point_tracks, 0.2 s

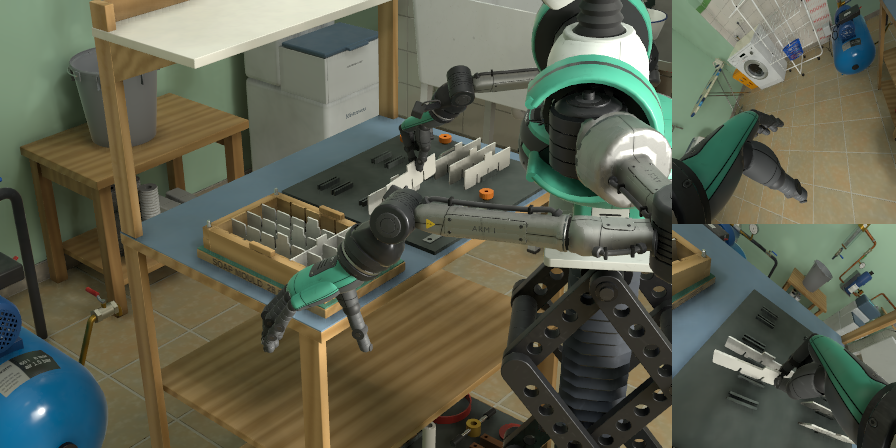R 168 -126 2225, 3 89 46, -68 -32 66, 0, tips 15 38 125, 17 51 125, 6 44 65, -10 41 58, -22 42 52. L -21 147 1361, 3 88 47, 98 8 -20, 96, tips 15 12 123, 21 -106 124, 4 -106 125, -13 -107 122, -28 -104 102. Base. Camera 1833, -3 -88 -47
0: (415.3, 109.4, 2.169)
1: (418.5, 164.2, 2.218)
2: (411.6, 161.5, 2.231)
3: (0.015, 0.038, 0.125)
4: (0.017, 0.051, 0.125)
5: (0.006, 0.044, 0.065)
6: (-0.010, 0.041, 0.058)
7: (-0.022, 0.042, 0.052)
10: (315.7, 256.6, 1.305)
11: (363.2, 342.3, 1.349)
12: (275.4, 333.2, 1.373)
13: (0.015, 0.012, 0.123)
14: (0.021, -0.106, 0.124)
15: (0.004, -0.106, 0.125)
16: (-0.013, -0.107, 0.122)
17: (-0.028, -0.104, 0.102)
base: (0.000, 0.000, 0.000)

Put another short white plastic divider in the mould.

0: (415.0, 96.3, 2.153)
1: (418.2, 151.8, 2.202)
2: (411.2, 149.1, 2.215)
3: (0.017, 0.049, 0.122)
4: (0.017, 0.049, 0.124)
6: (-0.010, 0.042, 0.057)
7: (-0.021, 0.041, 0.052)
10: (315.6, 256.7, 1.305)
11: (363.1, 342.5, 1.349)
12: (275.3, 333.3, 1.373)
